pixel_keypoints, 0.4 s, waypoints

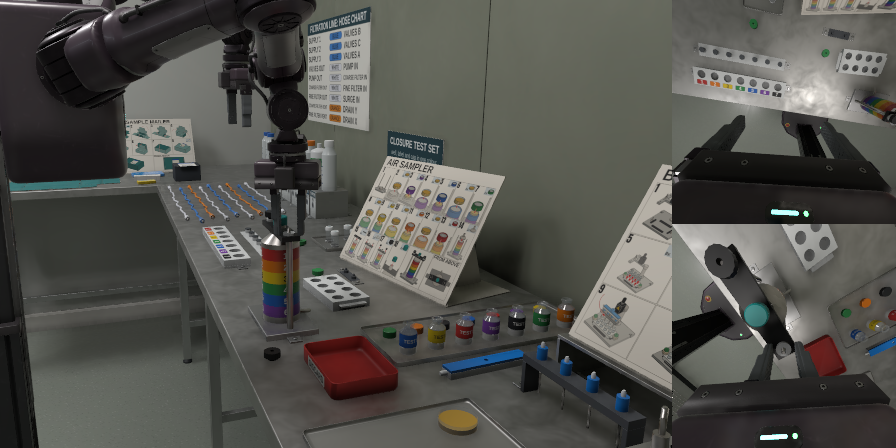R -83 7 1067, 0 97 23, 100 2 -9, 31. L -233 -249 1442, -1 97 23, 43 21 -88, 110. Base. Camera 454, 1 -97 -23

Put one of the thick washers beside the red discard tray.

R451404500447504499459504501 L402268500411347500396342500 B500500500
